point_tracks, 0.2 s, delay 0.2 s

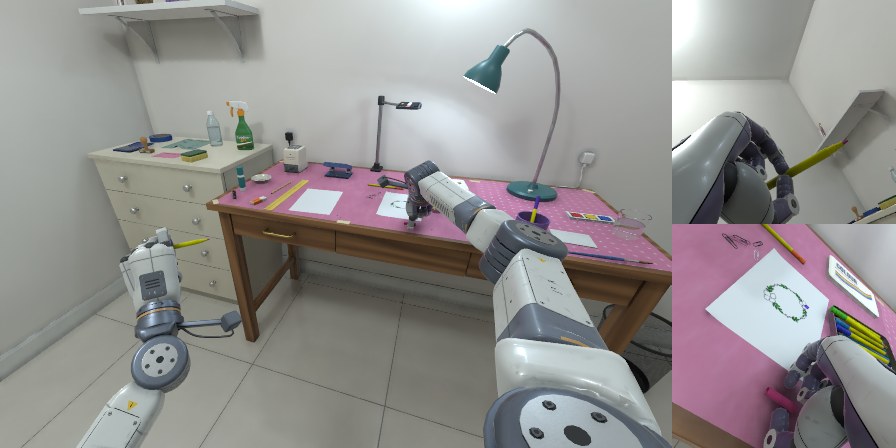R 236 4 913, 1 87 49, 30 -47 83, 12, tips 17 28 107, 18 66 108, 6 44 72, -10 40 62, -22 39 57. L -320 40 553, -39 -33 86, 6 92 39, 0, tips 18 -37 106, 19 -52 108, 7 -45 63, -10 -43 56, -22 -42 51. Base. Head -43 29. Camera 442, 0 -88 -48
0: (414.7, 189.0, 0.855)
1: (409.4, 226.8, 0.900)
2: (410.3, 222.1, 0.927)
3: (0.017, 0.028, 0.107)
4: (0.018, 0.066, 0.108)
5: (0.006, 0.044, 0.072)
6: (-0.010, 0.040, 0.062)
7: (-0.022, 0.039, 0.057)
10: (159.1, 274.8, 0.450)
11: (168.9, 248.8, 0.557)
12: (165.9, 239.5, 0.550)
13: (0.018, -0.037, 0.106)
14: (0.019, -0.052, 0.108)
15: (0.007, -0.045, 0.063)
16: (-0.010, -0.043, 0.056)
17: (-0.022, -0.042, 0.051)
base: (0.000, 0.000, 0.000)
head: (-0.747, 0.501)

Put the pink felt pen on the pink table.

0: (415.0, 186.6, 0.851)
1: (409.7, 224.7, 0.896)
2: (410.6, 220.0, 0.923)
3: (0.018, 0.028, 0.106)
4: (0.018, 0.066, 0.107)
5: (0.006, 0.044, 0.074)
6: (-0.010, 0.040, 0.066)
7: (-0.021, 0.039, 0.059)
10: (154.4, 276.6, 0.444)
11: (164.9, 250.7, 0.551)
12: (161.7, 241.3, 0.543)
13: (0.021, -0.058, 0.092)
14: (0.024, -0.031, 0.090)
15: (0.007, -0.045, 0.062)
16: (-0.011, -0.042, 0.057)
head: (-0.745, 0.501)
